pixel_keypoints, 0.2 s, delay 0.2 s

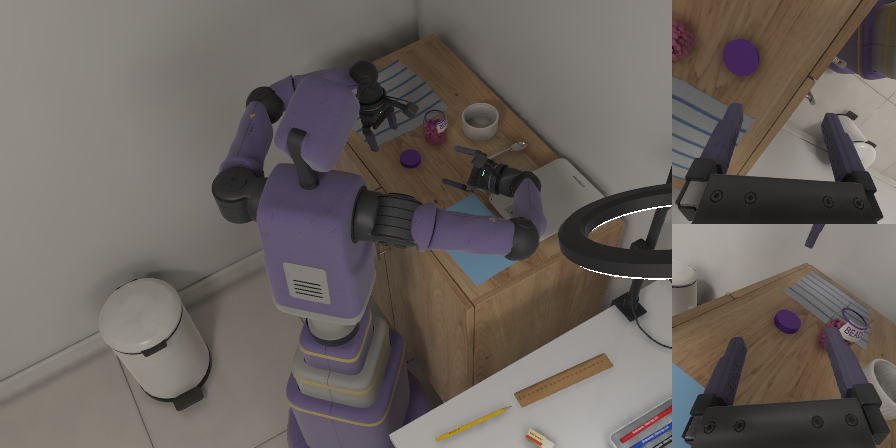R 270 -133 1770, -79 -30 53, 35 -94 0, 68. L 110 -205 1794, 29 65 70, -59 70 -40, 68. Camera 1463, -13 -59 -80

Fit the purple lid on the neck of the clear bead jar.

R657449503606436506629391508 L538309511545386509560347513
